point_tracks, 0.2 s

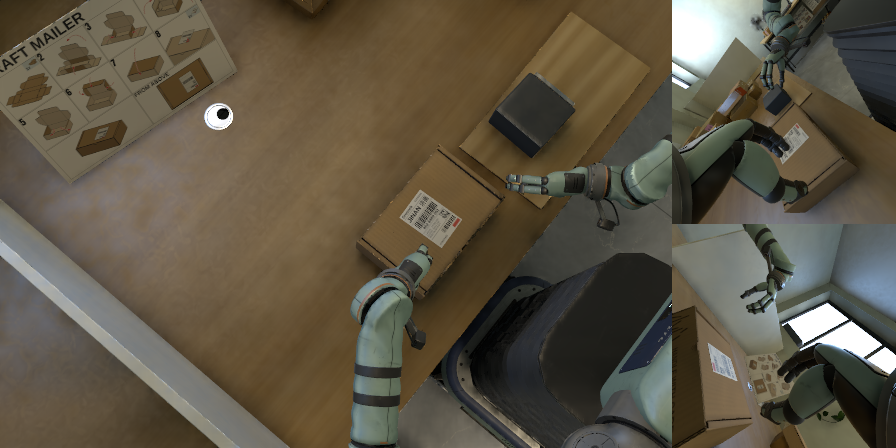R 335 -73 1302, -69 -10 71, -72 1 -70, 39, tips 12 14 105, 18 65 105, 3 65 105. L 129 89 1240, -3 19 98, -59 79 -17, 44, tips 12 -11 104, 17 -68 105, 3 -68 105. Base. Camera 1422, 0 -21 -98
0: (580.4, 187.2, 1.216)
1: (527.2, 183.6, 1.322)
2: (509.7, 182.7, 1.281)
3: (0.012, 0.014, 0.105)
4: (0.018, 0.065, 0.105)
5: (0.003, 0.065, 0.105)
10: (419.4, 265.3, 1.123)
11: (398.6, 289.3, 1.235)
12: (419.6, 259.6, 1.246)
13: (0.012, -0.011, 0.104)
14: (0.017, -0.068, 0.105)
15: (0.003, -0.068, 0.105)
base: (0.000, 0.000, 0.000)

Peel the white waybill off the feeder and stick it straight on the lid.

0: (583.0, 182.8, 1.213)
1: (530.7, 179.6, 1.322)
2: (510.6, 178.3, 1.275)
3: (0.012, 0.008, 0.105)
4: (0.018, 0.071, 0.105)
5: (0.003, 0.071, 0.105)
10: (417.4, 267.4, 1.116)
11: (395.5, 293.1, 1.228)
12: (419.1, 259.9, 1.240)
13: (0.013, -0.006, 0.104)
14: (0.017, -0.072, 0.105)
15: (0.003, -0.072, 0.105)
